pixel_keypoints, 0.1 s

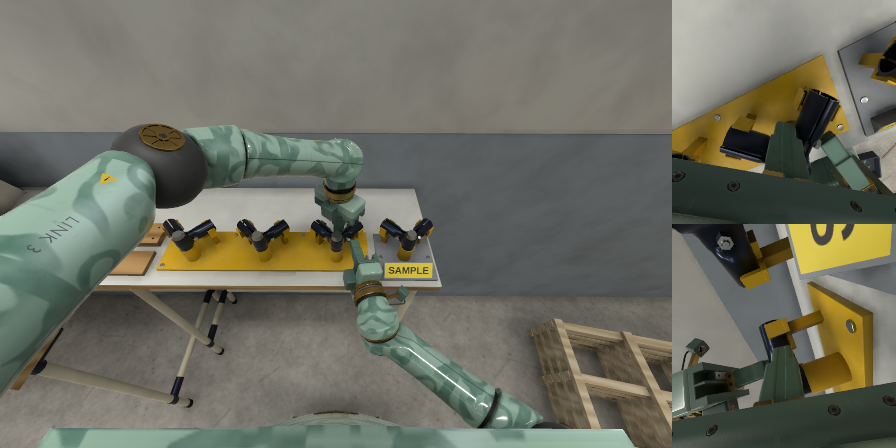R 46 53 631, -18 -70 69, -11 71 69, 0. L 7 11 647, -1 63 78, 77 50 -40, 0. Base. Head 0 50. Camera 587, 0 -64 -77

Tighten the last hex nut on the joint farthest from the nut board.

R529593489517524486516534494 L503456498507510496501504497 B500500500
